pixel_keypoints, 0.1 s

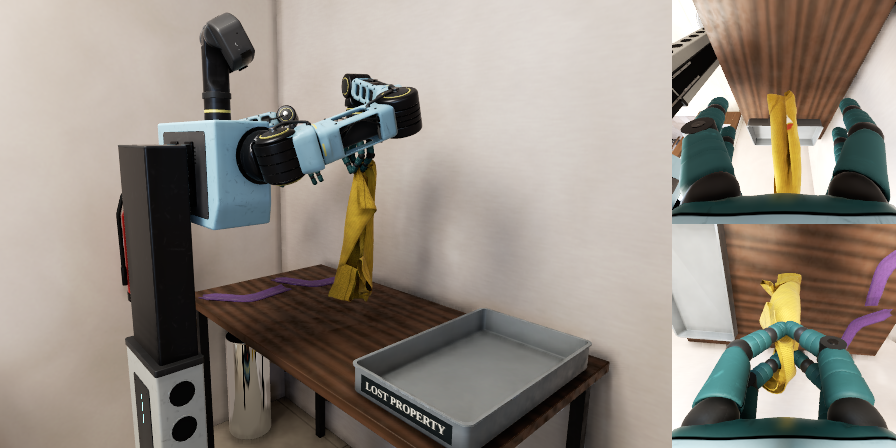R 60 -158 1288, 2 98 19, -71 -12 69, 0, tips 19 -2 131, 19 7 133, -19 15 131, -19 -3 131. L -114 -144 1522, 22 97 -9, 77 -12 63, 112, tips 19 66 131, 19 -66 131, -19 -66 131, -19 66 131. Base. Camera 562, 0 -98 -18

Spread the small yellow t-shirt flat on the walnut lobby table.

R521351514526414516521415514t500530478i500456462m500457468r500540464 L457383500 B500500500
